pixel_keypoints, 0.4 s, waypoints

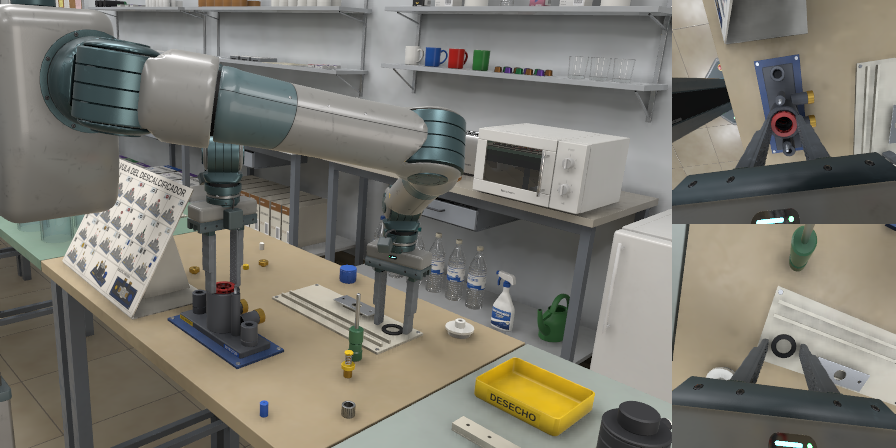R 120 206 1320, -5 96 28, -82 -20 54, 58. L -223 116 1248, -5 96 28, 73 -16 66, 45. Base. Camera 590, 5 -96 -28

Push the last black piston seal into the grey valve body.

R560570501572658501540642501 L387500500400582498374591502 B500500500
